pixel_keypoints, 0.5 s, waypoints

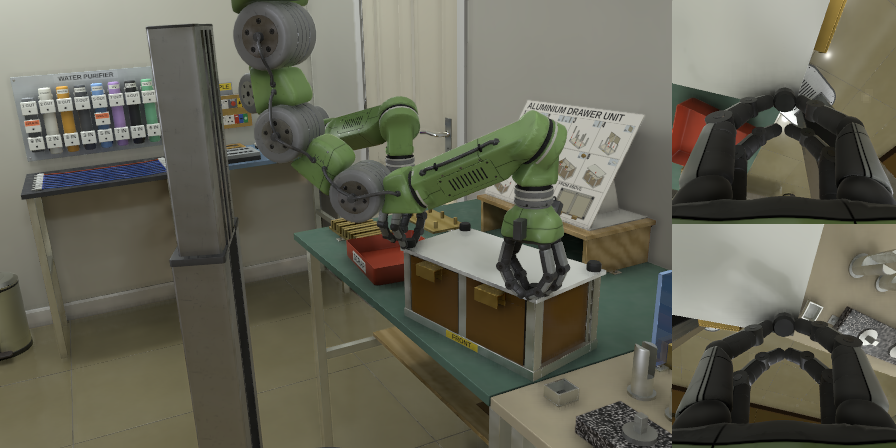R 326 110 1050, 6 95 30, 73 17 -67, 20, tips 18 -18 146, 18 19 146, -18 7 143, -18 -6 143. L 142 30 1336, 6 95 30, -68 26 -68, 21, tips 19 19 146, 18 -18 146, -18 -9 143, -18 9 143. Base. Camera 621, -6 -95 -30

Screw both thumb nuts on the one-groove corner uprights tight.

R694492499679589501705599497t500497500i500504500m500503500r500497500 L563437499558523497572514501t500504500i500496500m500493501r500507501 B500500500
